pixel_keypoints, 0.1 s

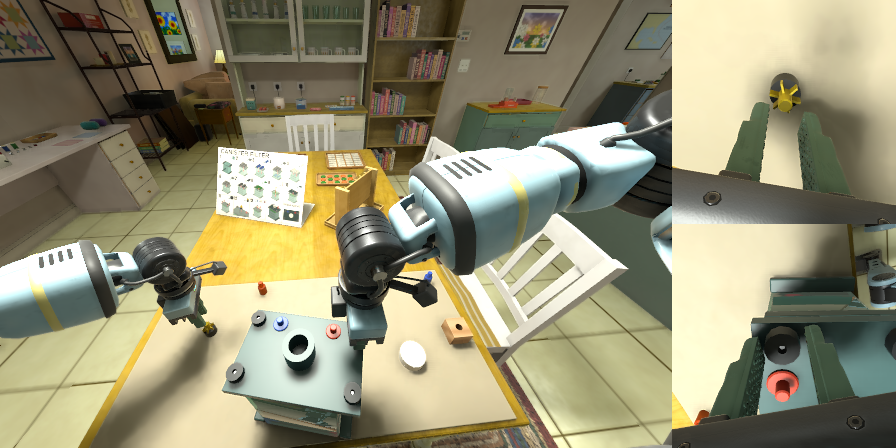R 38 188 393, 0 78 63, 7 62 -78, 32. L -338 232 560, 0 78 62, 34 59 -73, 24. Base. Camera 618, 0 -78 -62

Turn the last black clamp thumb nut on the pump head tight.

R525597501512640493530678508 B500500500
